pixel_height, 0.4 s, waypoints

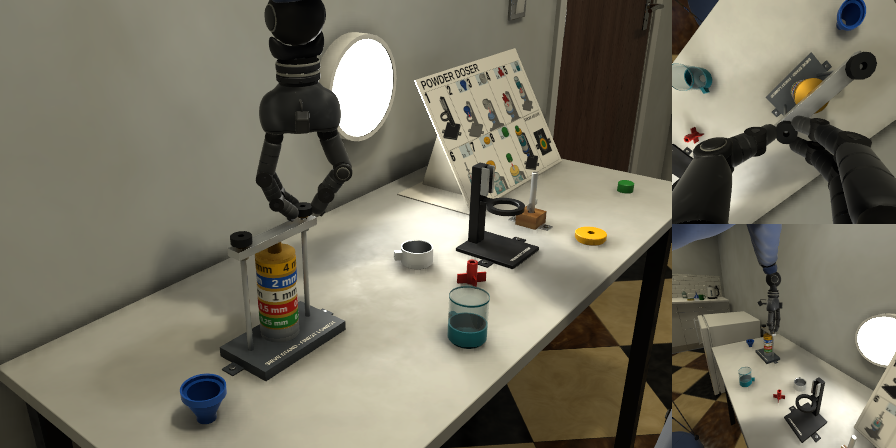R -56 397 966, 0 100 0, -100 0 -3, 16, tips 0 -20 176, 15 19 177, -15 18 177. Base. Camera 604, -1 41 91, 100 2 0

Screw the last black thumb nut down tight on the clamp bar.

R303200208500583500487t500501500i500499500m500500500
